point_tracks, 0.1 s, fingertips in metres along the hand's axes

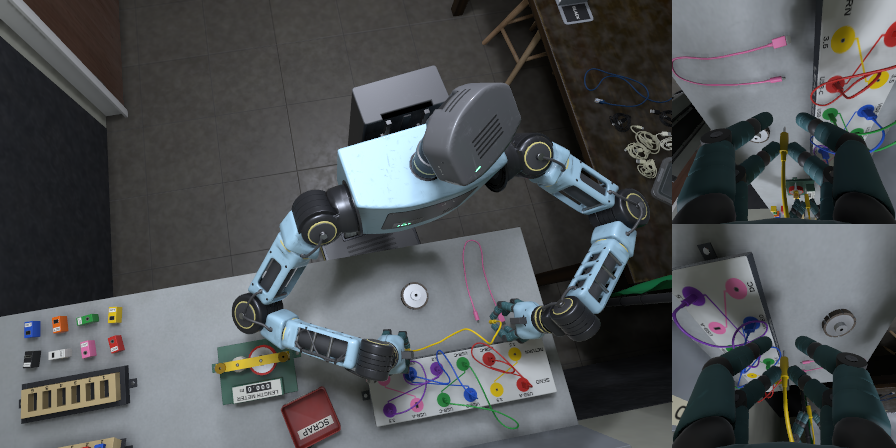R 156 312 989, 37 21 91, -2 -97 23, 23, tips 19 -20 131, 19 20 131, -19 11 131, -19 -10 130. L 414 244 1007, -28 25 93, 5 97 -25, 23, tips 19 20 131, 19 -19 131, -19 -11 131, -19 11 130. Base. Camera 1209, 0 -25 -97
0: (386.3, 354.0, 0.881)
1: (399.1, 359.1, 0.984)
2: (398.0, 340.7, 0.995)
3 thumb: (0.019, -0.020, 0.131)
4 index: (0.019, 0.020, 0.131)
5 middle: (-0.019, 0.011, 0.131)
6 ring: (-0.019, -0.010, 0.130)
10: (536.0, 318.8, 0.896)
11: (501.8, 329.1, 1.002)
12: (499.2, 311.5, 1.013)
13 thumb: (0.019, 0.020, 0.131)
14 index: (0.019, -0.019, 0.131)
15 middle: (-0.019, -0.011, 0.131)
16 ring: (-0.019, 0.011, 0.130)
base: (0.000, 0.000, 0.000)

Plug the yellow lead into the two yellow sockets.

0: (385.9, 354.4, 0.882)
1: (398.6, 359.7, 0.986)
2: (397.1, 341.4, 0.997)
4 index: (0.019, 0.019, 0.131)
5 middle: (-0.019, -0.004, 0.123)
6 ring: (-0.019, 0.006, 0.123)
10: (536.0, 318.8, 0.896)
11: (501.8, 329.1, 1.002)
12: (499.2, 311.4, 1.013)
15 middle: (-0.019, 0.005, 0.124)
16 ring: (-0.019, -0.005, 0.122)
